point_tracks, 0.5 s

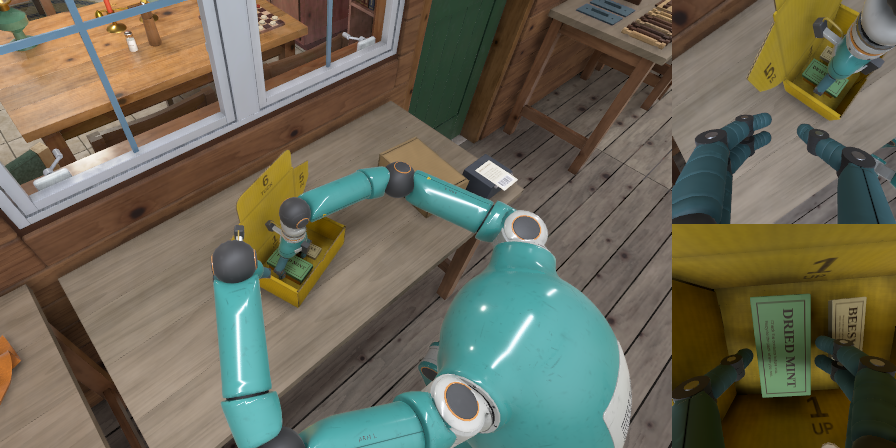R -122 107 1137, -12 56 82, 51 -67 54, 68, tips 0 -43 145, 12 42 147, -12 42 146. L -202 108 896, -16 20 97, 99 4 16, 28, tips 0 23 146, 12 -22 147, -12 -22 147. Base. Camera 1006, 4 -62 -79
0: (292.0, 238.7, 1.039)
1: (280.8, 273.8, 1.113)
2: (299.3, 250.6, 1.161)
3: (0.000, -0.043, 0.145)
4: (0.012, 0.042, 0.147)
5: (-0.012, 0.042, 0.146)
10: (238.0, 267.9, 0.780)
11: (252.8, 273.5, 0.900)
12: (230.3, 273.0, 0.892)
13: (0.000, 0.023, 0.146)
14: (0.012, -0.022, 0.147)
15: (-0.012, -0.022, 0.147)
base: (0.000, 0.000, 0.000)

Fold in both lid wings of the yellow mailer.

0: (291.8, 231.8, 1.015)
1: (280.3, 268.3, 1.089)
2: (299.4, 244.6, 1.137)
4: (0.012, 0.043, 0.147)
14: (0.012, -0.021, 0.147)
15: (-0.012, -0.021, 0.147)
